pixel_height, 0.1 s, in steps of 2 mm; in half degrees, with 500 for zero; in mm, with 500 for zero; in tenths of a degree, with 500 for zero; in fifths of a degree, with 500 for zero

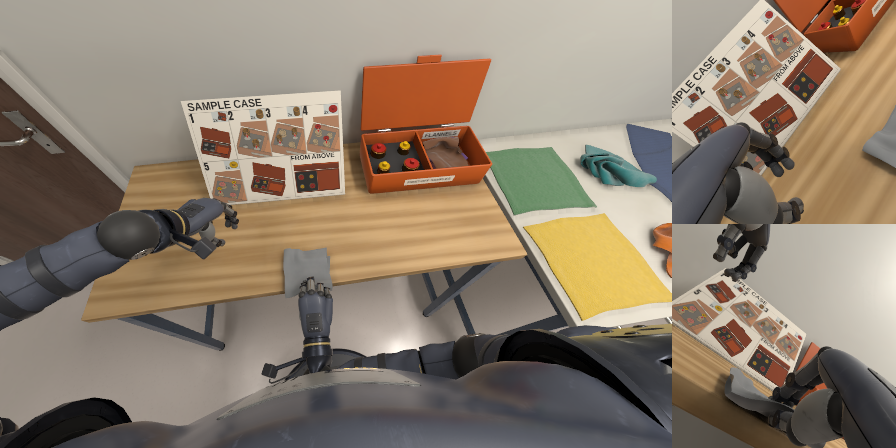R -69 653 223, -7 57 82, -5 -82 57, 0, tips 15 35 125, 25 49 125, 7 50 127, -9 41 58, -21 40 53. L -254 523 303, 3 100 8, -30 9 -95, 30, tips 15 -24 124, 24 -69 125, 6 -69 125, -10 -41 66, -21 -40 59. Base. Head -8 58. Camera 1526, 0 85 53, 100 0 0

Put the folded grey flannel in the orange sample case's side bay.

R308282439497500500500t507545474i491478488m497476485r500500499l500500499 L225232501t500501500i500500500m500500500r500500500l500500500 B500500500
